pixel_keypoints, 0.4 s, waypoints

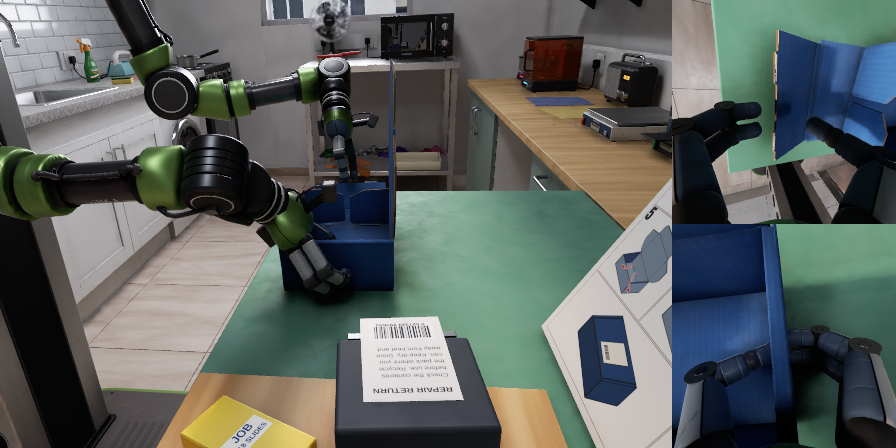R 11 79 682, 64 73 24, -10 39 -92, 4, tips 0 -10 125, 12 11 129, -12 11 129. L 24 -90 1010, 16 98 6, -13 9 -99, 44, tips 0 31 129, 12 -30 131, -12 -30 130. Base. Camera 351, -5 -92 -38

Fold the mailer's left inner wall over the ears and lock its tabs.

R450496502507583500506592506t500508496i500493496m500491496 L502370481509458485511457480t500500500i500500500m500500500 B500500500
